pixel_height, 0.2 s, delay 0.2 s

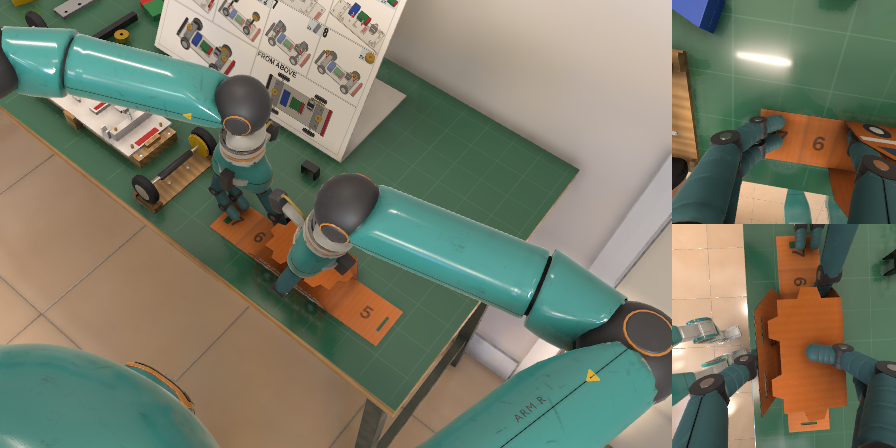R -12 801 452, -22 95 22, 62 -4 78, 64, tips 0 -29 149, 12 28 130, -12 76 146. L -100 851 580, -6 100 2, 84 6 -54, 68, tips 0 78 144, 12 -7 147, -12 -8 146. Base. Camera 869, 4 84 55, 100 -5 0

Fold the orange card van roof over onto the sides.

R299268066500500500474t500517494i500499500m500500500 L242212011500500503499t500497501i500497502m500500500
